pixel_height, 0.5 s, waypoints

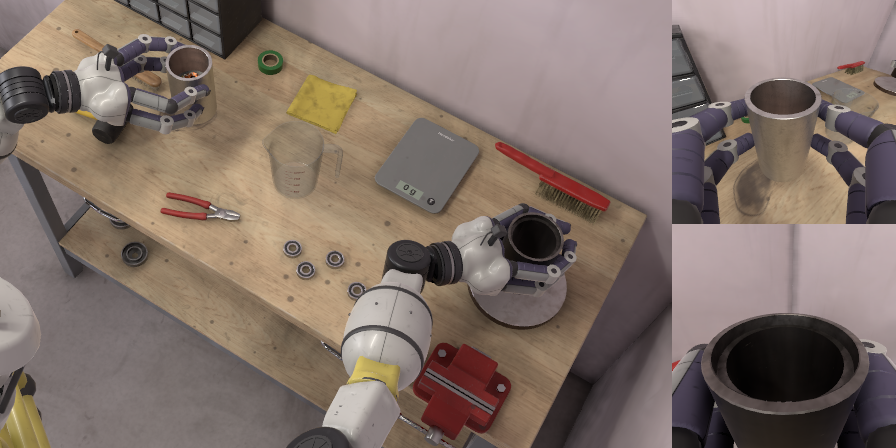R 528 1487 815, 95 15 27, 27 0 -96, 13, tips 29 -20 231, 29 19 226, -29 20 229, -29 -17 230. L -238 1436 1158, 87 30 39, 41 0 -91, 86, tips 29 54 234, 29 -58 234, -29 -58 234, -29 54 234. Camera 1636, 5 87 50, 100 -5 0

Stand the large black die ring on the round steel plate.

R557252107499496506487t500521492i500483495m500473491r500529489 L181055283501500499485t500473493i500543489m500543489r500461490
